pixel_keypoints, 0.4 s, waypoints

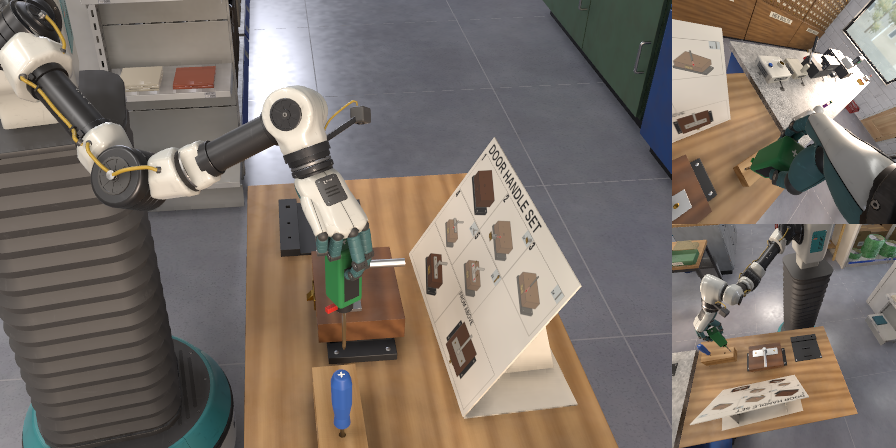R 12 51 1127, 0 78 62, 56 52 -65, 36, tips 15 20 124, 24 71 125, 7 72 125, -10 42 56, -22 42 51. Base. Camera 1010, -1 -80 -60

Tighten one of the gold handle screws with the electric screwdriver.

R514414530500508519524521537t502529492i499485496m499485495r500500500l501499501 B500500500
